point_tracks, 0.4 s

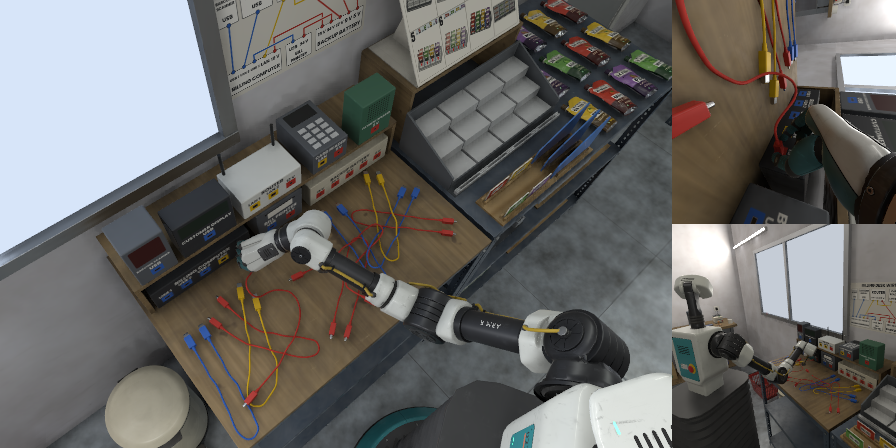R -222 71 1222, -55 -9 83, -69 61 -39, 11, tips 15 29 124, 15 64 126, 6 46 64, -10 43 56, -22 42 51. Base. Camera 1967, 5 -50 -86
0: (265.9, 259.1, 1.122)
1: (249.7, 247.7, 1.228)
2: (240.1, 255.7, 1.216)
3: (0.015, 0.029, 0.124)
4: (0.015, 0.064, 0.126)
5: (0.006, 0.046, 0.064)
6: (-0.010, 0.043, 0.056)
7: (-0.022, 0.042, 0.051)
base: (0.000, 0.000, 0.000)

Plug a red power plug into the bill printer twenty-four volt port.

0: (267.7, 259.5, 1.113)
1: (251.8, 247.5, 1.220)
2: (241.1, 256.4, 1.207)
3: (0.015, 0.027, 0.124)
4: (0.015, 0.067, 0.125)
5: (0.007, 0.044, 0.071)
6: (-0.010, 0.040, 0.065)
7: (-0.021, 0.038, 0.058)
base: (0.000, 0.000, -0.001)
